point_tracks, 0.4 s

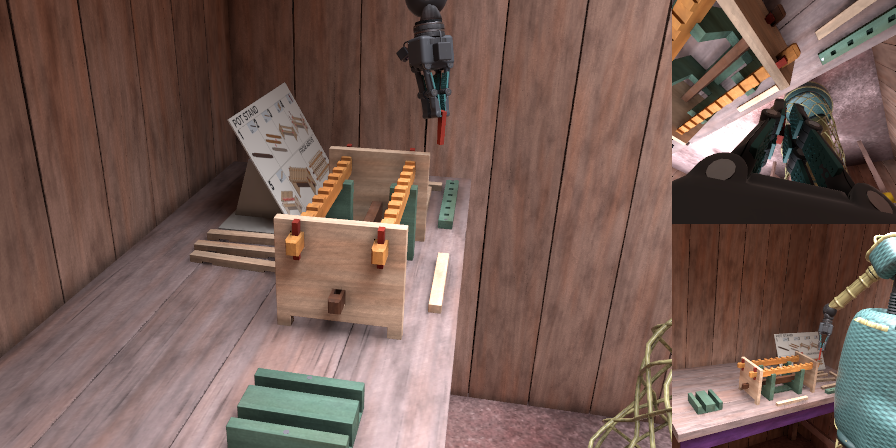R 208 -239 1354, 10 99 13, 89 -15 44, 9. Base. Camera 621, 0 -92 -40
0: (429.7, 49.9, 1.339)
1: (428.9, 109.0, 1.347)
2: (440.2, 108.0, 1.360)
base: (0.000, 0.000, 0.000)

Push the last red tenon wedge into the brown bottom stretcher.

0: (416.0, 43.9, 1.281)
1: (421.9, 105.3, 1.292)
2: (428.0, 104.2, 1.306)
